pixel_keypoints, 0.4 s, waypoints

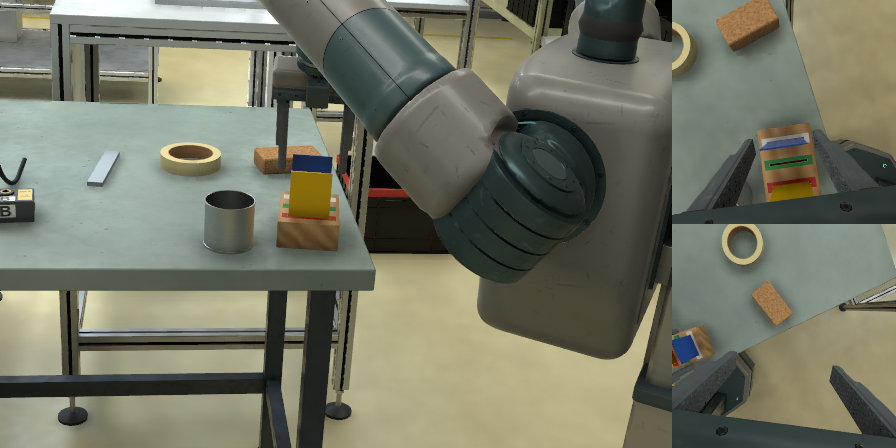R 30 -332 1686, -8 91 40, 43 -33 84, 128. L -36 -95 1528, -8 78 63, 100 7 3, 80. Camera 634, 8 -91 -40

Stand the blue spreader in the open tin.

R523116500498214500535192500 L481304501498408500453403501
